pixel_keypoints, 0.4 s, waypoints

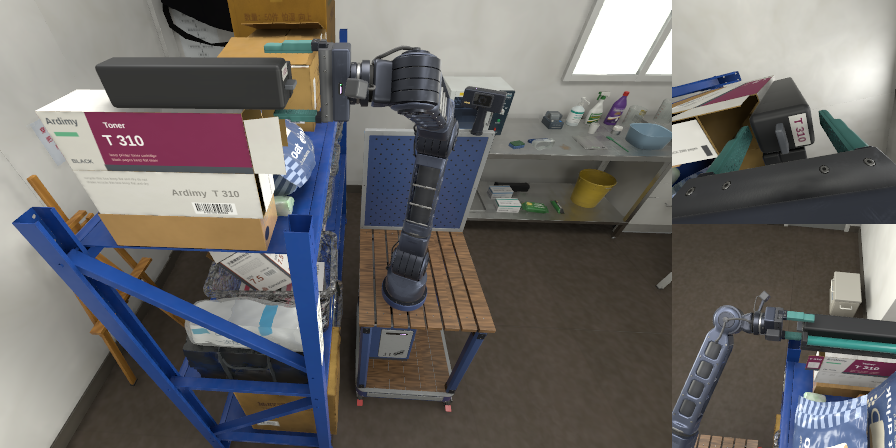R -97 -233 532, -100 -3 6, -1 -75 -66, 94. Camera 2040, -2 -75 -66

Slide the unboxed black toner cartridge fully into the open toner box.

R493289505427338504415231505
